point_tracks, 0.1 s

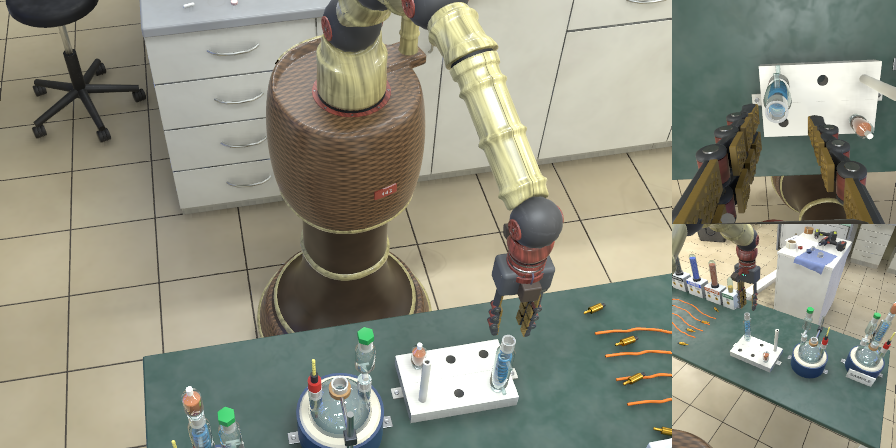R 315 179 1587, 0 66 76, -98 14 -12, 43. Camera 1568, -1 -66 -75
0: (519.1, 281.7, 1.496)
1: (525.2, 319.1, 1.590)
2: (492.1, 324.4, 1.583)

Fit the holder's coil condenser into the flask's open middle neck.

0: (521.8, 286.8, 1.511)
1: (528.8, 323.4, 1.605)
2: (494.5, 329.0, 1.598)
